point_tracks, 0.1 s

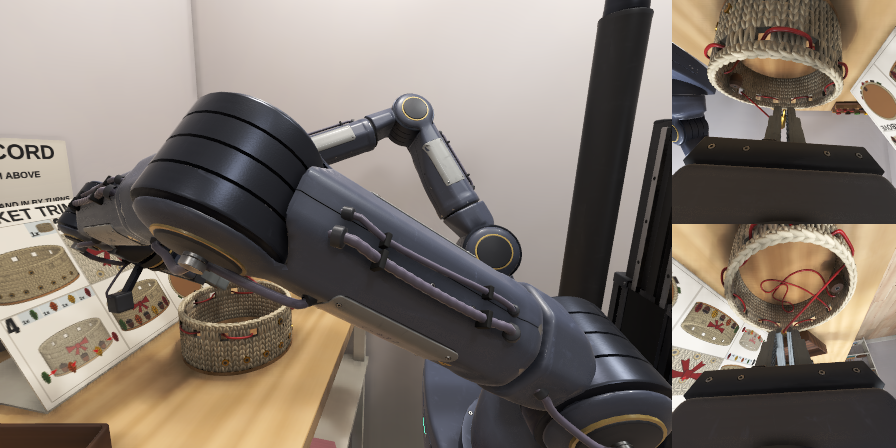R -189 73 620, -32 88 -35, 85 11 -51, 21. L -209 103 593, 39 50 77, -85 -11 51, 7. Base. Camera 347, 1 -98 -20
0: (258.5, 206.1, 0.661)
1: (225.4, 260.4, 0.630)
2: (240.7, 264.1, 0.609)
10: (164.4, 251.2, 0.501)
11: (212.3, 279.5, 0.600)
12: (222.5, 282.5, 0.586)
base: (0.000, 0.000, 0.000)

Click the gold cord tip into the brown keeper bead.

0: (256.8, 210.6, 0.658)
1: (227.6, 266.5, 0.622)
2: (235.1, 268.4, 0.612)
10: (164.3, 251.2, 0.501)
11: (213.6, 279.8, 0.598)
12: (221.2, 282.1, 0.588)
